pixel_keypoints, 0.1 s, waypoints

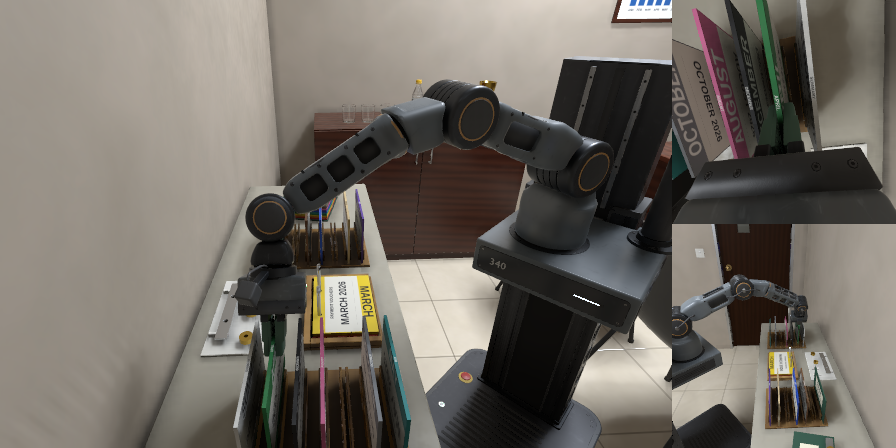R -91 179 576, 3 100 0, -100 3 -3, 5. Base. Camera 569, -1 -89 -46

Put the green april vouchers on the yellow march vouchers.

R433482471443604471429605471
